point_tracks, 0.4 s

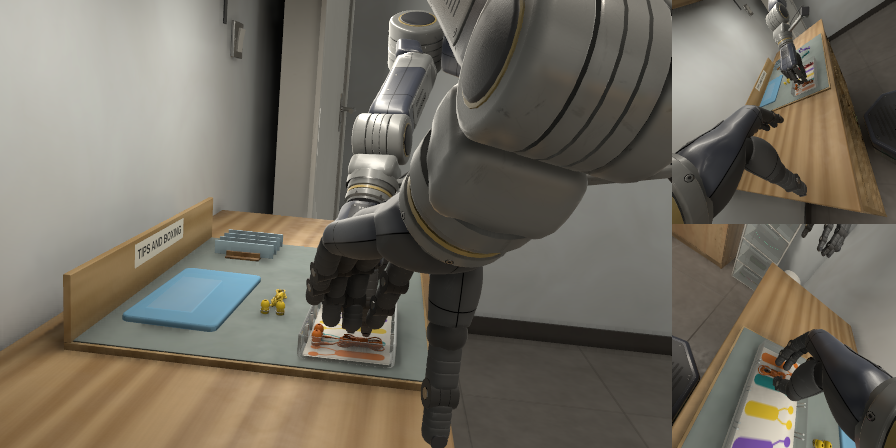R 31 113 763, -7 98 20, -25 18 -95, 16, tips 15 31 124, 24 62 125, 6 62 125, -10 41 65, -22 40 59. L 40 89 411, -14 91 39, 28 41 -87, 96, tips 15 12 123, 21 -106 124, 4 -106 125, -13 -107 122, -28 -104 102. Base. Camera 313, 8 -98 -21
0: (369.6, 219.6, 0.739)
1: (364.3, 313.3, 0.780)
2: (357.8, 322.8, 0.746)
3: (0.015, 0.031, 0.124)
4: (0.024, 0.062, 0.125)
5: (0.006, 0.062, 0.125)
6: (-0.010, 0.041, 0.065)
7: (-0.022, 0.040, 0.059)
10: (433.6, 186.8, 0.364)
11: (434.7, 422.9, 0.360)
12: (367.7, 313.2, 0.461)
13: (0.015, 0.012, 0.123)
14: (0.021, -0.106, 0.124)
15: (0.004, -0.106, 0.125)
16: (-0.013, -0.107, 0.122)
17: (-0.028, -0.104, 0.102)
base: (0.000, 0.000, 0.000)

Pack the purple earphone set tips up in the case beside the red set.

0: (370.7, 219.5, 0.742)
1: (370.1, 313.5, 0.782)
2: (355.4, 321.5, 0.751)
3: (0.015, 0.032, 0.124)
5: (0.006, 0.063, 0.125)
6: (-0.010, 0.040, 0.066)
7: (-0.022, 0.039, 0.060)
10: (433.7, 187.6, 0.364)
11: (434.8, 424.1, 0.360)
12: (367.7, 314.0, 0.460)
